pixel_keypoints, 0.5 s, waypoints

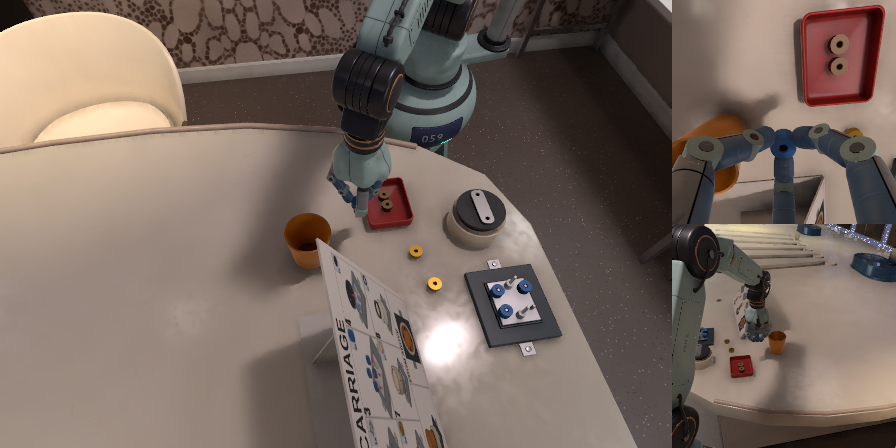R 39 -42 751, -1 54 84, 89 38 -24, 17, tips 0 -17 146, 14 8 146, -14 8 146. Base. Camera 723, 1 -54 -84

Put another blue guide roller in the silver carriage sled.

R646465421619524430631532433t500507497i492494496m510495495 B500500500
